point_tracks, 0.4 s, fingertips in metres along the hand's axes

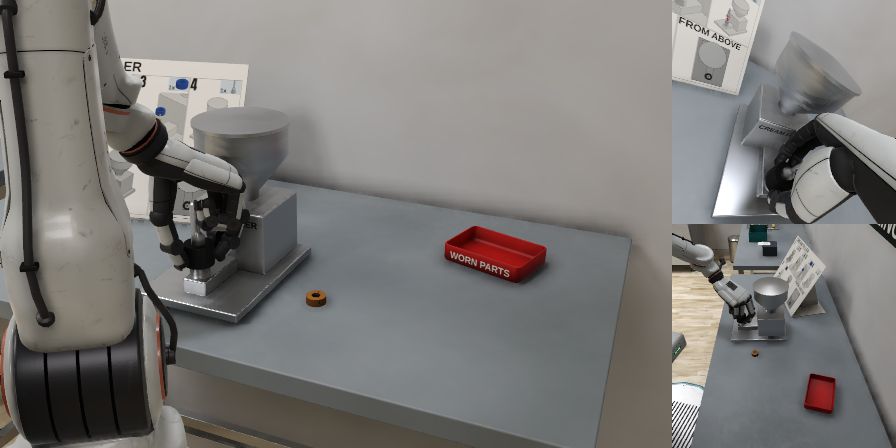R -200 38 1110, -1 92 40, 74 -27 62, 36, tips 21 38 176, 33 95 178, 9 95 178, -14 58 86, -30 57 78. Base. Camera 566, 1 -92 -40
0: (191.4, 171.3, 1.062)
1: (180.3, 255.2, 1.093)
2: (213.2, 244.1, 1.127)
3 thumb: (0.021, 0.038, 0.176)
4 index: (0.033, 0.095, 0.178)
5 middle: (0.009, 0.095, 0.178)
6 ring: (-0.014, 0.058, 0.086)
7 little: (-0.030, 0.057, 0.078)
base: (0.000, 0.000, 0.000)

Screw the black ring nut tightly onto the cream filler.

0: (192.6, 170.5, 1.063)
1: (183.7, 249.6, 1.108)
2: (212.7, 247.8, 1.114)
3 thumb: (0.022, 0.051, 0.174)
4 index: (0.033, 0.091, 0.177)
5 middle: (0.009, 0.089, 0.176)
6 ring: (-0.014, 0.059, 0.081)
7 little: (-0.030, 0.058, 0.074)
